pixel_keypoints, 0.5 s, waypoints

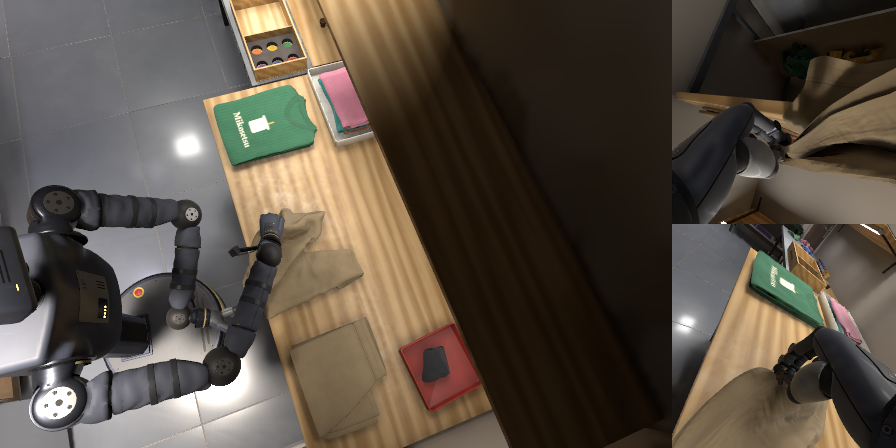R -226 16 1323, -9 15 98, -5 -99 14, 0, tips 15 49 120, 21 58 126, 4 57 126, -13 50 122, -27 52 110. L -270 273 1281, 89 -44 10, -32 -79 -52, 0, tips 9 -54 118, 22 -52 125, 3 -61 128, -12 -49 122, -28 -51 109. Base. Camera 2136, 7 -31 -95

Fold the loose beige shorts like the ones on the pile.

R430498495433510495433501495t506528482i498474488m501488494r500500500l500500500 L382649500415621500418627500t511477486i497520490m502518491r500499500l500500500 B500500500
